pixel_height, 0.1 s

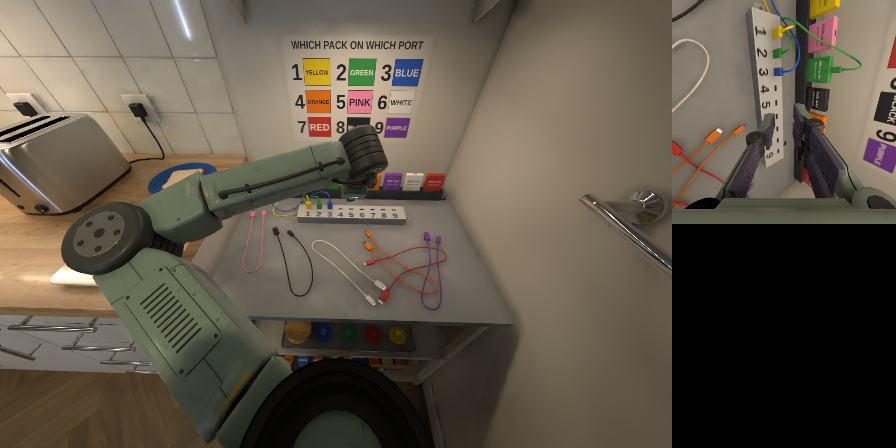R 38 368 498, -2 78 63, 5 -63 78, 23. Base. Head 1 45. Camera 529, 0 70 71, 100 0 0

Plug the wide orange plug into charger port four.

R355197156483460474500 B500500500 E499500
